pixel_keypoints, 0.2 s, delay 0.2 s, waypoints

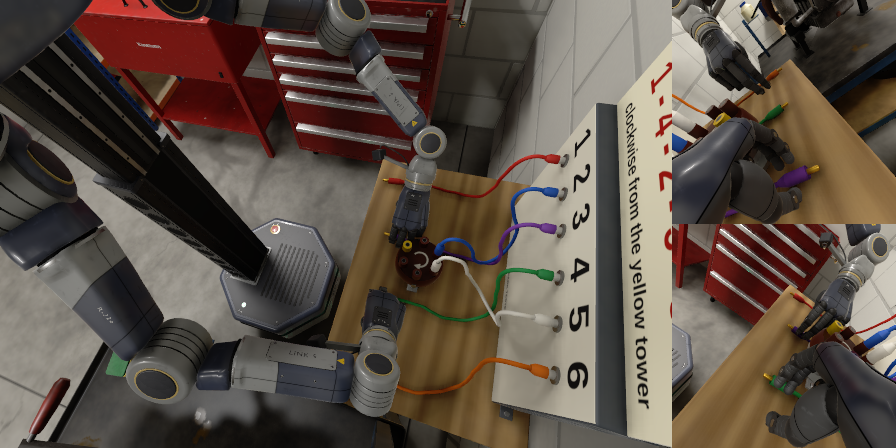R 82 193 708, 6 33 94, 25 -92 31, 27, tips 15 26 125, 24 68 125, 6 68 126, -10 40 66, -21 39 60. L 157 24 813, 3 55 84, 31 -80 52, 27, tips 15 -26 124, 24 -68 125, 6 -68 125, -10 -40 66, -22 -39 59. Base. Camera 1586, -13 -42 -90

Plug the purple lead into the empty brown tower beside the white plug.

R539623501534648499538612502t500500500m500500500r500500499l499500499 L568474515563503516558529512t500500500i500500500m500500500r500500500l500500500 B501500500
